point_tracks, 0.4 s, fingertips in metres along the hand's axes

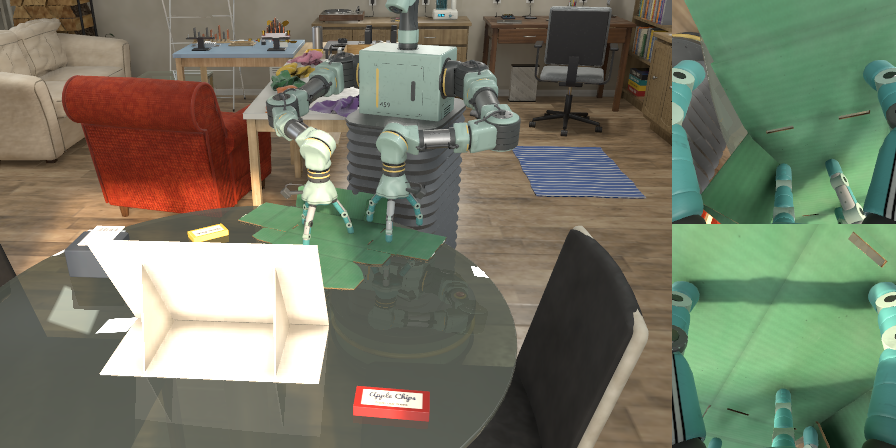R -43 18 1770, 2 91 41, 44 -38 82, 142, tips 0 -82 147, 71 41 147, -72 41 147. L 154 3 1752, 2 91 41, -21 41 -89, 141, tips 0 78 146, 68 -39 147, -69 -40 146. Base. Camera 762, -2 -91 -41
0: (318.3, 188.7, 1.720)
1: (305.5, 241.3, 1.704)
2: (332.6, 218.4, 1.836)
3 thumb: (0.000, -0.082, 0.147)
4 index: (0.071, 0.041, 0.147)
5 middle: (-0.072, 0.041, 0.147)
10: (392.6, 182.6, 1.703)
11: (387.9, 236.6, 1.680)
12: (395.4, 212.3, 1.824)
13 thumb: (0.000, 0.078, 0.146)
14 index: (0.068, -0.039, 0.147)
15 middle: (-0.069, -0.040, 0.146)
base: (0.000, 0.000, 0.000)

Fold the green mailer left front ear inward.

0: (318.7, 194.2, 1.728)
1: (306.6, 245.8, 1.716)
2: (332.2, 224.1, 1.840)
3 thumb: (0.000, -0.077, 0.149)
4 index: (0.050, 0.029, 0.152)
5 middle: (-0.057, 0.030, 0.152)
10: (402.9, 184.7, 1.687)
11: (404.8, 239.4, 1.663)
12: (398.9, 214.3, 1.810)
14 index: (0.067, -0.039, 0.147)
15 middle: (-0.067, -0.040, 0.147)
